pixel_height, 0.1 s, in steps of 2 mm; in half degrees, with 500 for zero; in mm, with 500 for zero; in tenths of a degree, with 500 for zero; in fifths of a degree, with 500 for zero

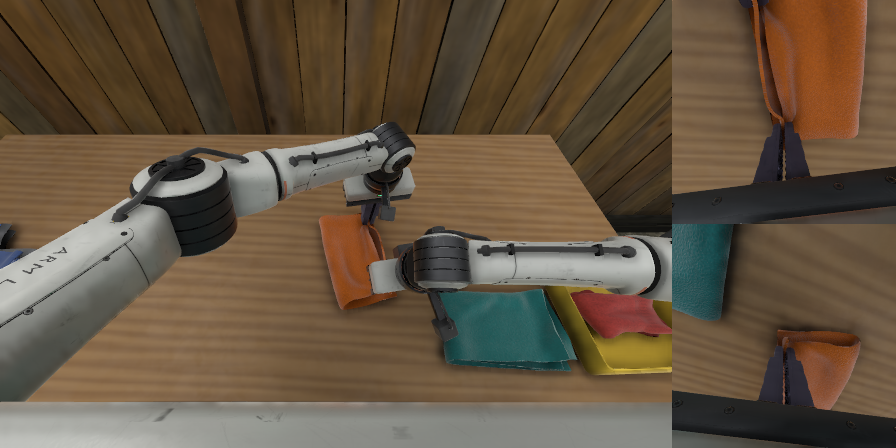R 110 552 250, -6 94 33, -99 -1 -17, 4. L 76 553 411, -4 98 20, -99 0 -17, 5. Base. Head 0 55. Camera 1351, 0 81 58, 100 0 0

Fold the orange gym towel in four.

R388280398500501499499 L367218397500500500498 B500500500
